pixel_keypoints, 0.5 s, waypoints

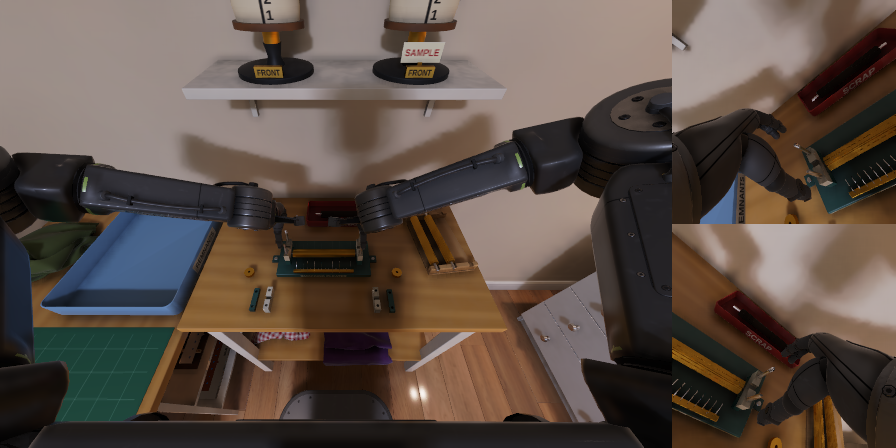R 71 19 577, 1 66 75, 10 -75 66, 74, tips 12 -4 105, 20 83 105, 5 82 105, -8 34 55, -18 33 49. L -142 18 577, 0 66 75, 10 75 -66, 74, tips 13 4 104, 20 -83 105, 5 -82 105, -8 -34 55, -18 -33 50. Base. Head 0 49. Camera 587, 0 -66 -75

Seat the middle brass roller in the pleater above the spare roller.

R538455504531524518533493491t501512500i500486500m500488500r500500500l500500501 L432459492441536489445490498t499500500i500500500m500500500r500500500l500500500 B500500500 E501500
